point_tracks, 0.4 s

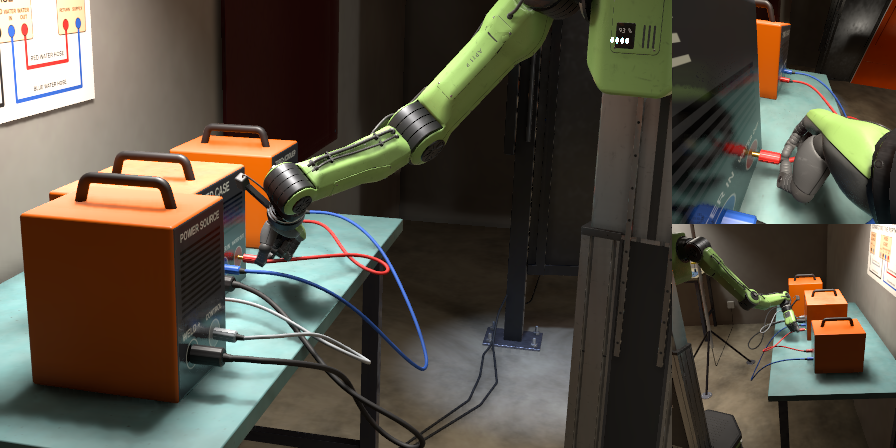R -134 74 1770, -43 83 36, 38 -20 91, 0, tips 14 36 107, 19 53 109, 7 45 63, -10 43 55. Base. Camera 588, 1 -96 -27
0: (288.7, 208.8, 1.727)
1: (259.1, 264.9, 1.761)
2: (264.0, 262.3, 1.779)
3: (0.014, 0.036, 0.107)
4: (0.019, 0.053, 0.109)
5: (0.007, 0.045, 0.063)
6: (-0.010, 0.043, 0.055)
base: (0.000, 0.000, 0.000)

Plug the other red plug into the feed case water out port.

0: (287.6, 206.7, 1.723)
1: (257.2, 262.8, 1.756)
2: (262.0, 260.3, 1.775)
3: (0.019, 0.049, 0.099)
4: (0.022, 0.040, 0.100)
5: (0.007, 0.044, 0.063)
6: (-0.010, 0.044, 0.055)
